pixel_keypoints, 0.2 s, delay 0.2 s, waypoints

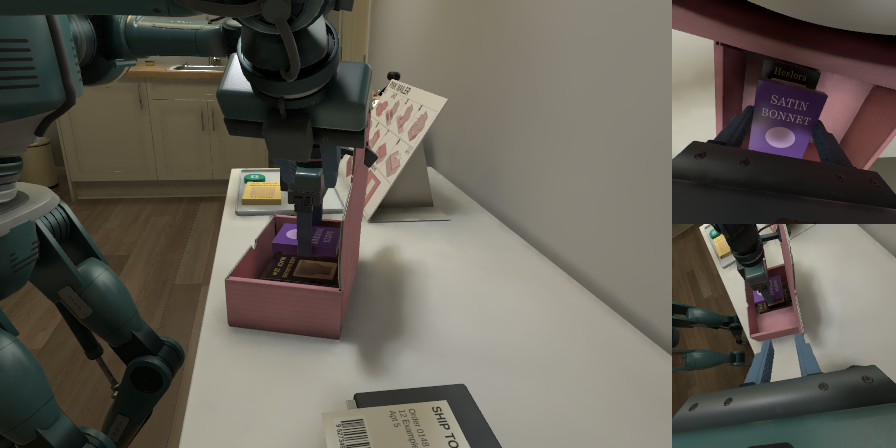R -25 -51 440, 5 47 88, 99 12 -12, 30. L -41 20 729, -3 92 39, -14 38 -91, 79. Base. Camera 1179, 3 -92 -39

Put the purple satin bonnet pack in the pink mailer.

R456281500448415500498424499 L475449525467578517480532528 B500500500
